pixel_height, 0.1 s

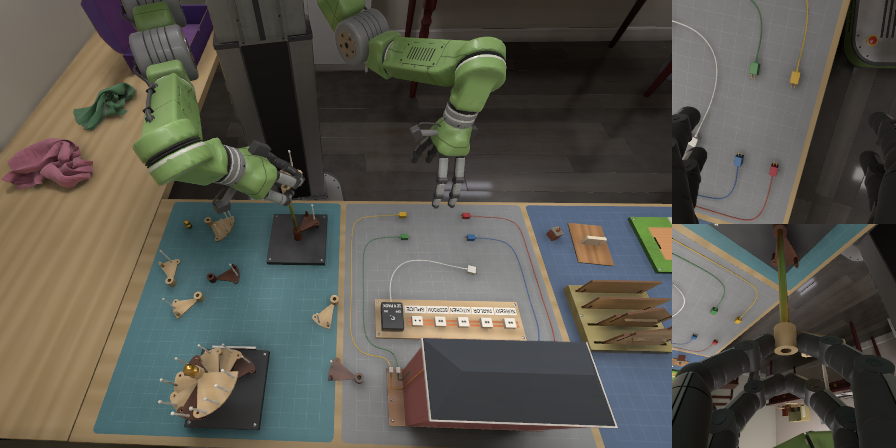R -105 512 429, 47 77 43, -65 -3 76, 12, tips 18 -12 145, 18 16 146, -18 6 145, -18 -6 145. L 202 595 499, -14 98 -15, -16 13 98, 126, tips 18 74 147, 18 -74 147, -18 -74 147, -18 74 147. Base. Camera 734, -2 84 54, 100 3 0

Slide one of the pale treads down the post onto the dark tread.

R291188200500500500488t500509496i500489496m500489495r500511495 L432178139500500500500 B500500500
